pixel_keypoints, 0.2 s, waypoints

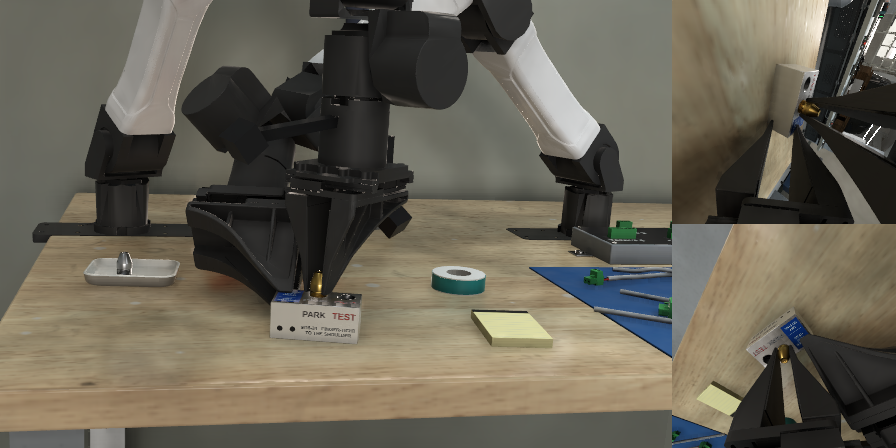R -14 44 697, -6 98 19, -86 -14 48, 13. L -41 57 720, -8 69 -72, -1 -73 -69, 25. Camera 226, 5 -98 -20

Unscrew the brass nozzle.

R490358501497584503467575498 L466459500449576502452625498
